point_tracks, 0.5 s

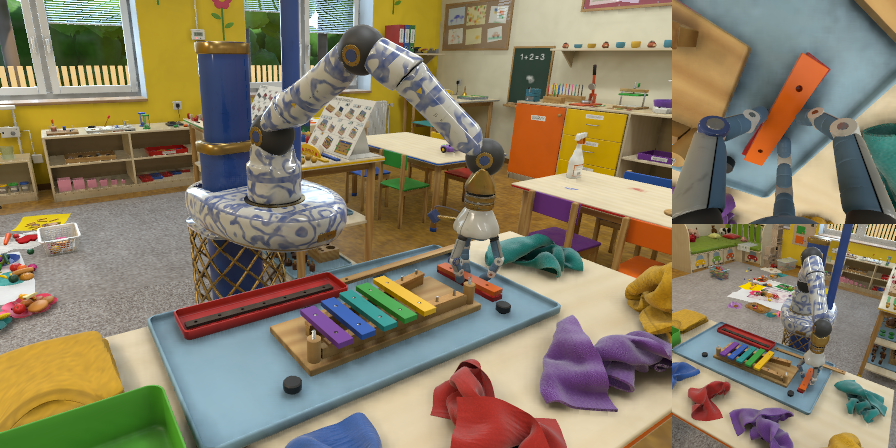R 288 106 1001, -2 94 33, 83 -17 53, 37, tips 0 -29 147, 19 12 147, -24 14 147. Base. Camera 466, 1 -94 -34
0: (475.9, 219.4, 0.960)
1: (460.0, 275.2, 0.986)
2: (478.1, 269.2, 1.016)
3: (0.000, -0.029, 0.147)
4: (0.019, 0.012, 0.147)
5: (-0.024, 0.014, 0.147)
base: (0.000, 0.000, 0.000)

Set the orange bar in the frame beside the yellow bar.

0: (476.6, 212.8, 0.955)
1: (463.8, 268.1, 0.985)
2: (475.8, 264.2, 1.005)
3: (0.000, -0.022, 0.145)
4: (0.015, 0.008, 0.145)
5: (-0.018, 0.009, 0.145)
